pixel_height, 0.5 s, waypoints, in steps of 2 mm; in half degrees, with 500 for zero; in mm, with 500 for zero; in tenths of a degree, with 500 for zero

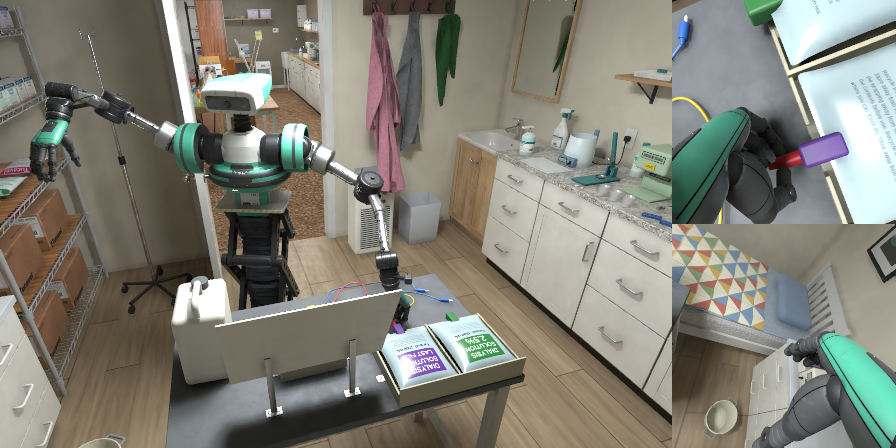R -775 388 1095, 0 100 0, -9 0 -100, 96, tips 15 -12 123, 21 106 124, 4 106 125, -13 107 122, -28 104 102. L 168 920 1033, -37 82 -44, -79 -53 -32, 2, tips 16 -35 106, 18 -58 108, 6 -46 62, -10 -44 55, -22 -42 50. Base. Camera 1754, -1 46 89, 100 2 0

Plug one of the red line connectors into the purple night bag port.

R064169683500500500500 L390324417501499500505t500505501i499494499m500501502r500501501l500500501 B500500500
